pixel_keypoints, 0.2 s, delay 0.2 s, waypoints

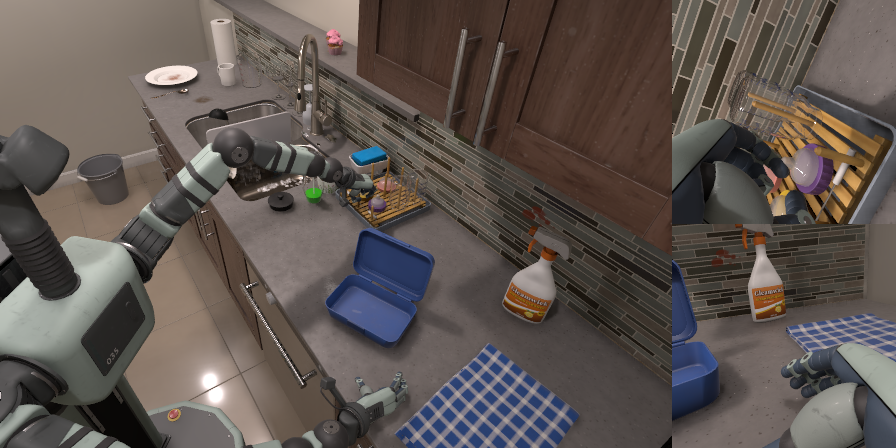R 95 341 923, 7 -16 98, 99 -11 -9, 79, tips 12 -6 105, 18 85 105, 3 85 105, -10 86 102. L 85 -78 1321, 4 55 83, -91 37 -20, 7, tips 15 -26 90, 15 -53 91, 5 -37 63, -9 -34 56. Camera 899, 1 -76 -65

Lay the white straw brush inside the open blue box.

R544779501519732501566727500t500500500i500500500m500500500r500500500 L536436525530474523541467524t500500500i500500500m500500500r500500500
